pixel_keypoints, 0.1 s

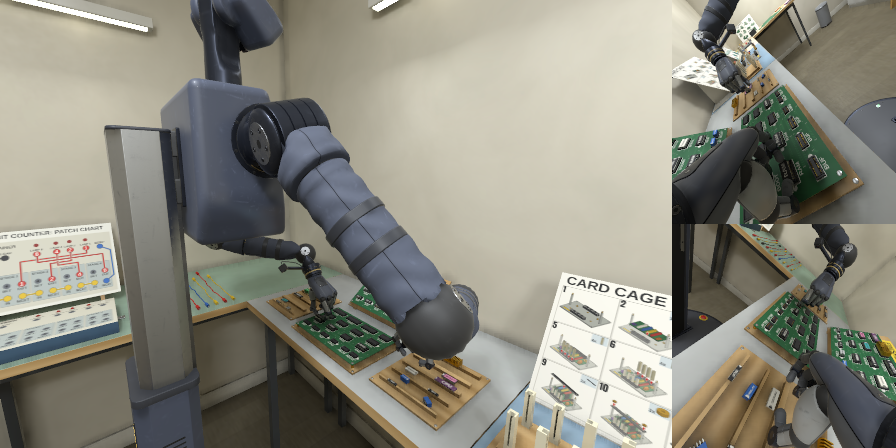R 192 346 756, 0 98 18, -62 -14 77, 24, tips 16 20 106, 16 74 107, 7 44 75, -10 40 66, -21 39 59. L -52 311 1000, 0 98 17, -63 -13 76, 15, tips 18 -26 107, 17 -66 108, 6 -45 63, -10 -42 56, -22 -41 51. Base. Camera 506, 0 -98 -18

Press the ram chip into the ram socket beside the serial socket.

R577638500584711496567696503t501500501i500500500m500500500r500500500l500500500 L483588500482637494486640505t500494497i501507497m500500501r499501501l501500500 B500500500
